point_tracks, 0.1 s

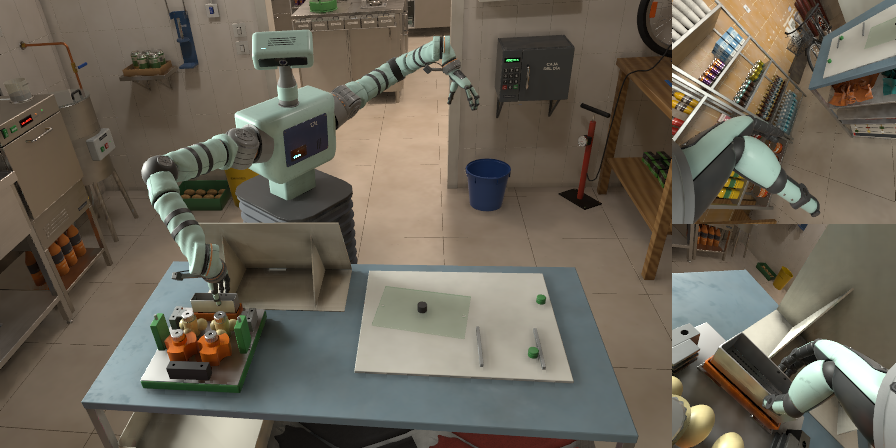R -307 195 1461, 4 89 46, 12 -46 88, 32, tips 13 17 104, 19 61 105, 5 61 105. L 428 -407 1860, 9 85 52, -69 -33 64, 81, tips 13 10 103, 18 -89 104, 3 -89 105. Base. Camera 1003, -9 -85 -53
0: (214.1, 257.2, 1.405)
1: (217.2, 301.4, 1.438)
2: (223.2, 290.1, 1.483)
3: (0.013, 0.017, 0.104)
4: (0.019, 0.061, 0.105)
5: (0.005, 0.061, 0.105)
10: (461.7, 68.6, 1.797)
11: (448.3, 100.9, 1.892)
12: (473.1, 106.4, 1.828)
13: (0.013, 0.010, 0.103)
14: (0.018, -0.089, 0.104)
15: (0.003, -0.089, 0.105)
base: (0.000, 0.000, 0.000)

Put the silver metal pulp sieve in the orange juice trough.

0: (214.0, 257.9, 1.404)
1: (218.4, 299.9, 1.445)
2: (222.6, 291.6, 1.478)
3: (0.015, 0.044, 0.096)
4: (0.018, 0.046, 0.102)
5: (0.004, 0.048, 0.101)
10: (461.5, 68.5, 1.798)
11: (448.2, 100.8, 1.893)
12: (473.0, 106.3, 1.828)
